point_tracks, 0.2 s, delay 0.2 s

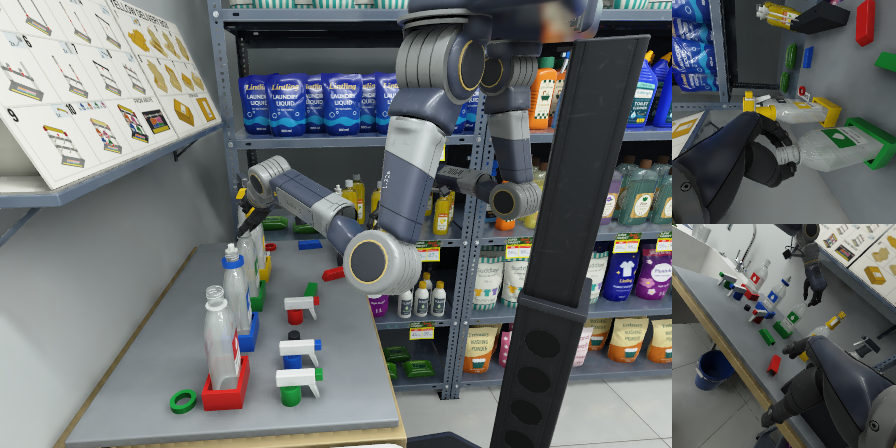R 152 26 1093, -29 94 17, -81 -15 -56, 96, tips 14 -9 124, 24 102 126, 6 102 125, -10 40 66, -21 39 60. L -225 12 894, -64 66 40, -20 37 -91, 22, tips 15 -28 124, 24 -65 125, 6 -65 125, -10 -43 56, -22 -41 51. Base. Camera 563, -1 -93 -36
0: (398.1, 193.5, 1.072)
1: (399.0, 234.0, 1.125)
2: (370.8, 228.8, 1.060)
3: (0.014, -0.009, 0.124)
4: (0.024, 0.102, 0.126)
5: (0.006, 0.102, 0.125)
6: (-0.010, 0.040, 0.066)
7: (-0.021, 0.039, 0.060)
10: (271.5, 194.4, 0.846)
11: (240.2, 231.1, 0.875)
12: (247.5, 224.6, 0.913)
13: (0.015, -0.028, 0.124)
14: (0.024, -0.065, 0.125)
15: (0.006, -0.065, 0.125)
16: (-0.010, -0.043, 0.056)
17: (-0.022, -0.041, 0.051)
base: (0.000, 0.000, 0.000)

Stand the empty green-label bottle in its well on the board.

0: (398.0, 193.5, 1.072)
1: (399.0, 234.0, 1.125)
2: (370.7, 228.9, 1.060)
3: (0.015, -0.009, 0.124)
4: (0.024, 0.103, 0.125)
10: (271.5, 194.1, 0.846)
11: (238.8, 232.0, 0.869)
12: (248.7, 223.3, 0.920)
13: (0.015, -0.019, 0.125)
14: (0.024, -0.075, 0.125)
15: (0.006, -0.074, 0.125)
16: (-0.010, -0.042, 0.058)
17: (-0.021, -0.041, 0.052)
